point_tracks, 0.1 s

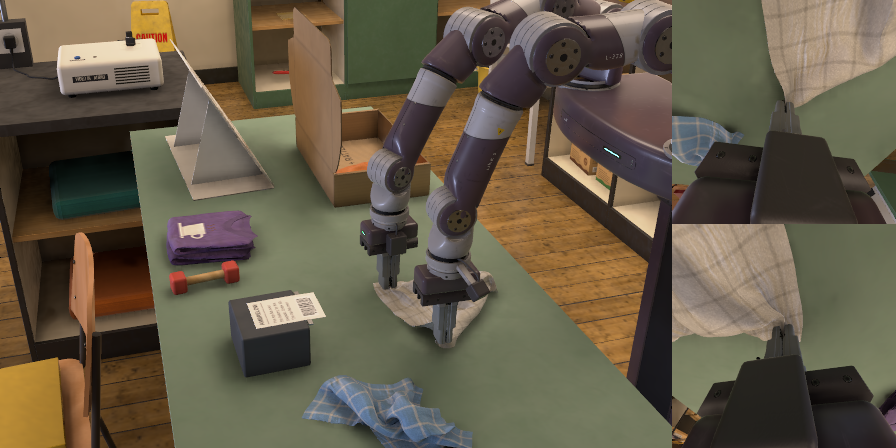R 96 104 1518, 1 88 47, -94 16 -29, 5. L 175 179 1334, 0 89 46, 97 -11 20, 1. Base. Camera 815, -1 -89 -47
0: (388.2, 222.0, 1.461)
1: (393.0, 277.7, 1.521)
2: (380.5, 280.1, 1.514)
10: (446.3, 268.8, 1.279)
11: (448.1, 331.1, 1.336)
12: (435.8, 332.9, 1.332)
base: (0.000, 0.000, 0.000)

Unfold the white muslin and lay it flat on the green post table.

0: (387.1, 224.6, 1.463)
1: (392.0, 280.2, 1.523)
2: (379.7, 282.6, 1.515)
10: (445.8, 269.2, 1.279)
11: (447.3, 331.5, 1.336)
12: (435.8, 333.2, 1.332)
